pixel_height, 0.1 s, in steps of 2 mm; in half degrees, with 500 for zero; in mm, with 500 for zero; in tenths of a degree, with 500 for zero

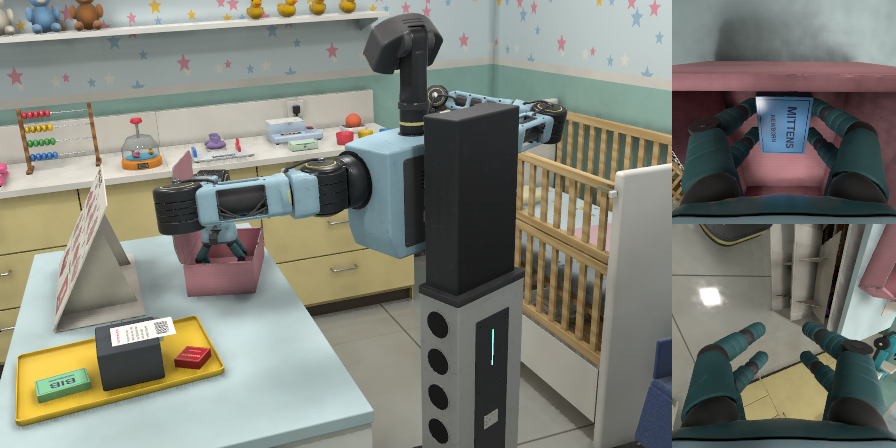R 165 487 1874, -48 86 -16, -81 -50 -29, 37, tips 19 -27 131, 19 27 131, -19 27 131, -19 -27 131. L -305 625 1517, 0 100 0, -100 0 -1, 49, tips 19 32 131, 19 -32 131, -19 -33 131, -19 32 131. Base. Camera 1481, -2 32 95, 100 5 0

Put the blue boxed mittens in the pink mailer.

R402169497500500500499t500500500i500500500m500500500r500500501 L223277420501500500485t500489498i500521494m500520495r500480495 B500500500
